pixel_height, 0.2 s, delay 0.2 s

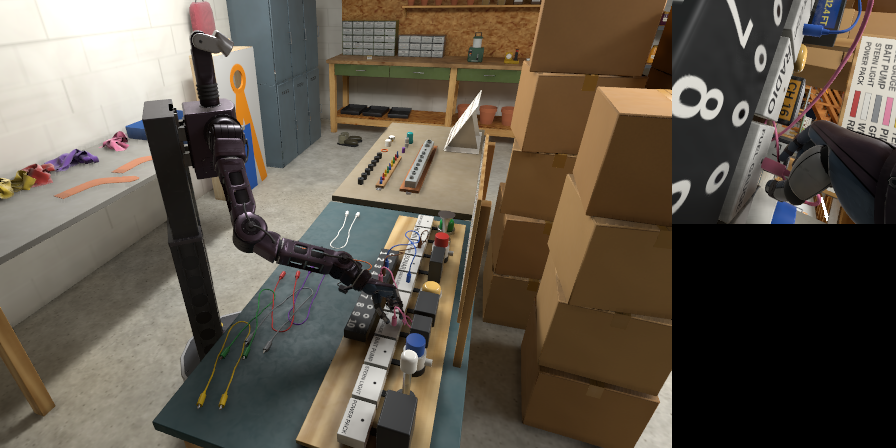R 140 770 828, 30 54 -78, 94 -1 35, 16, tips 13 19 105, 13 59 105, 5 36 62, -8 34 55, -18 33 50. Base. Camera 838, -1 50 87, 100 2 0

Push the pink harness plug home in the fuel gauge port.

R393316068500500500489t500507500i500491500m500500500r500500499l500500500
